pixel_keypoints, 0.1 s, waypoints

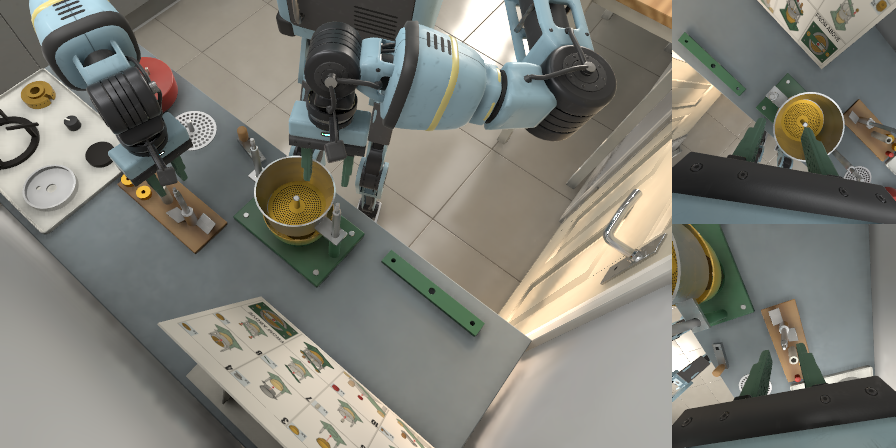R -287 -74 813, -3 43 90, -70 63 -33, 35. L -15 -79 753, -6 60 80, -99 -16 5, 50. Base. Camera 884, 3 -43 -90

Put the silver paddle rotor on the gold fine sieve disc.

R312372500347420500321449500 L512342464486428468530430474 B500500500
